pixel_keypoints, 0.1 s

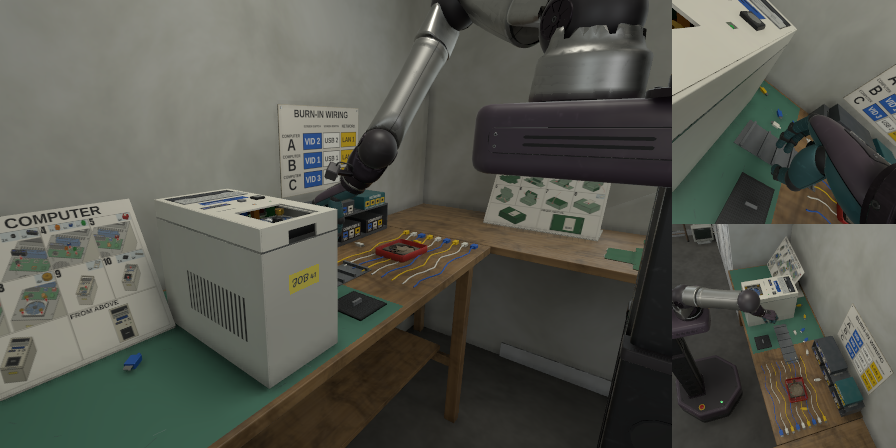R -20 29 836, -3 96 29, -75 -21 62, 25, tips 15 27 124, 24 66 125, 6 67 125, -10 40 66, -21 39 60. Base. Camera 422, 0 -97 -26

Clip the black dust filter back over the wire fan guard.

R513482522522561516504553521t500500500i500500500m500500500r500500499l500500500 B500500500
